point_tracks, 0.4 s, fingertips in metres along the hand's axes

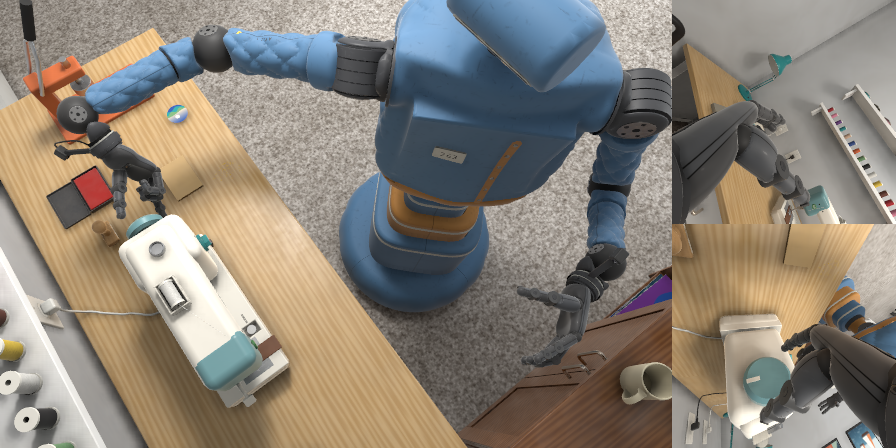R -396 -27 1031, 29 95 -12, 54 -6 84, 62, tips 17 -7 123, 28 100 125, 6 44 75, -13 40 67. L 344 178 880, -98 5 -20, -10 -96 27, 96, tips 17 13 122, 29 -106 124, 6 -107 125, -18 -107 121. Camera 1180, 0 -33 -94
0: (129.4, 156.0, 1.045)
1: (125.8, 210.9, 0.996)
2: (160.1, 209.3, 1.065)
3 thumb: (0.017, -0.007, 0.123)
4 index: (0.028, 0.100, 0.125)
5 middle: (0.006, 0.044, 0.075)
6 ring: (-0.013, 0.040, 0.067)
10: (589.3, 318.2, 0.904)
11: (523.1, 291.2, 0.895)
12: (536.4, 357.7, 0.864)
13 thumb: (0.017, 0.013, 0.122)
14 index: (0.029, -0.106, 0.124)
15 middle: (0.006, -0.107, 0.125)
16 ring: (-0.018, -0.107, 0.121)

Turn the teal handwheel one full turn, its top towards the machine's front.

0: (133.5, 169.3, 1.041)
1: (130.1, 225.3, 0.993)
2: (164.5, 222.5, 1.063)
5 middle: (0.006, 0.044, 0.074)
10: (589.2, 318.3, 0.904)
11: (523.0, 291.2, 0.895)
12: (536.4, 357.8, 0.864)
